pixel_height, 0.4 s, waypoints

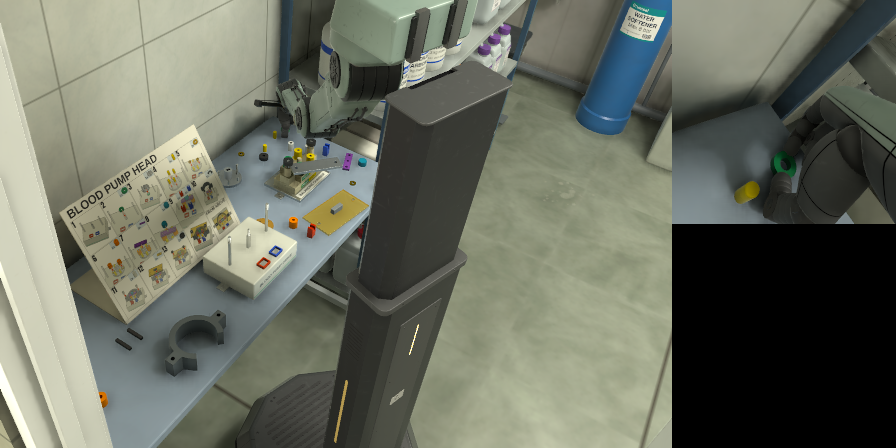R -40 1260 1795, 1 100 3, 8 -3 100, 12, tips 22 34 128, 23 77 130, 8 53 81, -13 49 72. Base. Camera 1257, 7 68 73, 100 -10 0

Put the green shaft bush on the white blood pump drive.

R285126016500499500488t500504498i501494497m500501496r500502496 B500500500
